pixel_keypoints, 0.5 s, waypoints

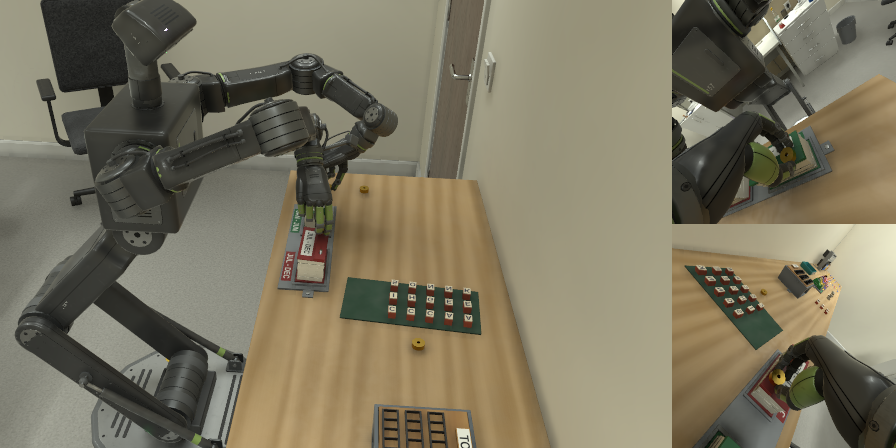R -33 6 1423, -1 87 49, 20 48 -85, 13, tips 11 32 124, 24 64 125, 5 56 123, -10 43 56, -22 41 51. L -22 -98 1582, -11 83 55, 99 8 8, 18, tips 14 -30 124, 24 -62 125, 6 -62 126, -10 -43 56, -22 -42 51. Base. Camera 880, 3 -83 -55

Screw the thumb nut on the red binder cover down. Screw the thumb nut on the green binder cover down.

R485425494483488503488508485t502482500i499515500m500523502r500497503l501498503 L496370496503436497478433495t500515500i500484500m500483500r500503503l501501500 B500500500
